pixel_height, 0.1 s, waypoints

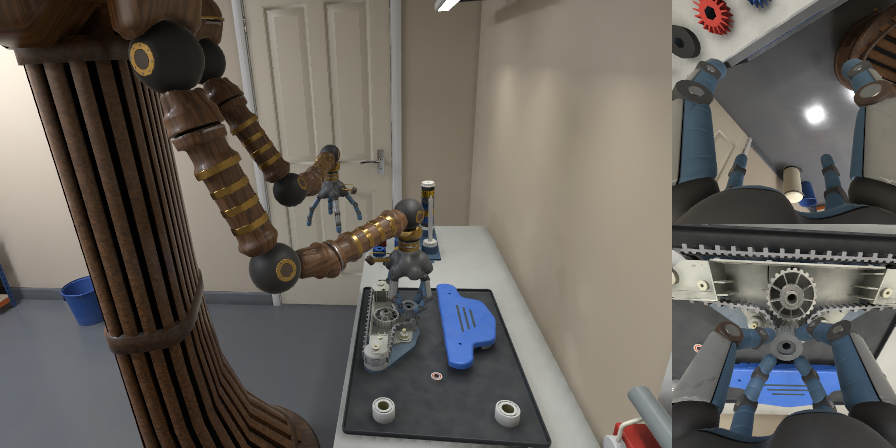R 172 673 1036, 0 100 0, 78 -1 63, 48, tips 0 -31 179, 36 1 179, 0 37 179, -31 1 178. L -46 632 1652, 0 100 0, 17 0 -99, 195, tips 0 110 179, 110 0 179, 0 -110 179, -110 0 179. Base. Camera 775, -2 37 93, 100 6 0

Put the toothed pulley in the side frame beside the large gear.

R413306111500490500512t500494500i505500500m500505500r493500500 L334218144500500500500 B500500500
